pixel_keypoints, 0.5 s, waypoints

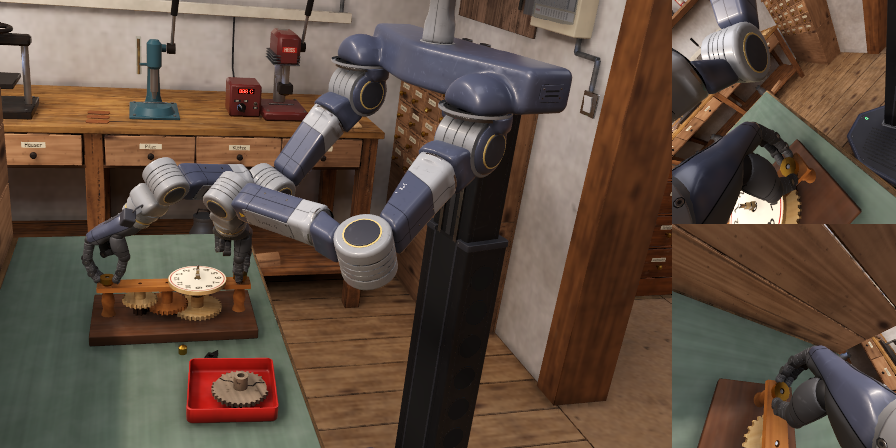R -444 101 1395, -9 92 38, -98 -15 13, 20, tips 14 29 124, 23 63 125, 7 66 126, -10 43 56, -22 42 51. L -196 98 1463, -9 92 38, 1 38 -92, 20, tips 17 -28 124, 24 -65 126, 6 -62 125, -10 -43 56, -22 -42 51. Base. Camera 777, 9 -92 -38

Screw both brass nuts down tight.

R270490500279576501266573499t503511497i499494498m499492497r500500500l500500500 L406489499405578497402563500t500504500i500496500m500496500r499500501l500500500 B500500500
